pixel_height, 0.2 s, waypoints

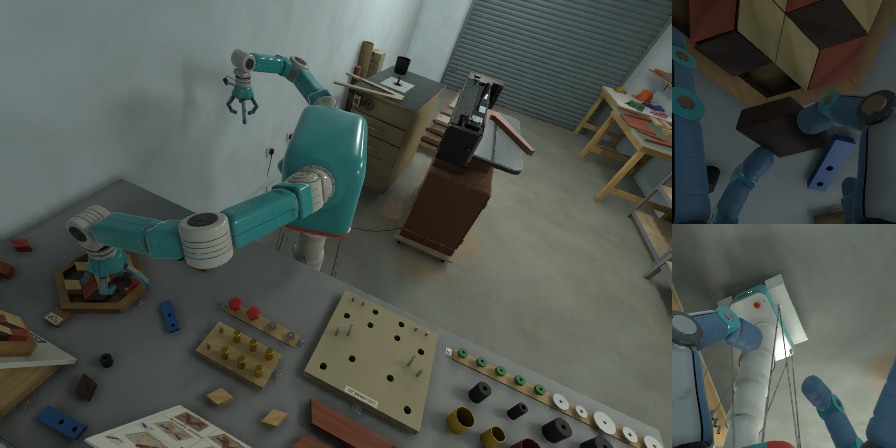R -274 653 1340, -1 100 0, 96 1 29, 40, tips 0 -27 112, 97 0 108, 0 27 111, -96 0 109. L -435 803 541, 1 100 0, -8 0 100, 27, tips 0 21 112, 80 0 120, 0 -20 111, -77 0 121. Base. Camera 893, 13 66 74, 98 -19 0

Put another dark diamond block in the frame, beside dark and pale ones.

R242113240t500500500i500500500m500500500r500500500 L111288066499496501485t500488493i504500497m500517489r501500501 B500500500
